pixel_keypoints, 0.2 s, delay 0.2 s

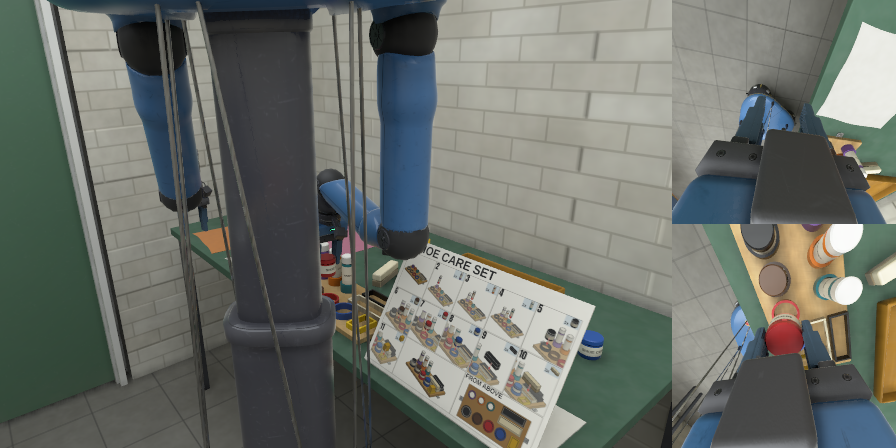R -27 98 1319, -6 88 47, 87 -19 46, 49. L -425 15 1483, 3 94 34, 79 -23 57, 51. Base. Camera 680, -3 -94 -33

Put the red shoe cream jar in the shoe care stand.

R492520512481581514499574510 L354449500 B500500500
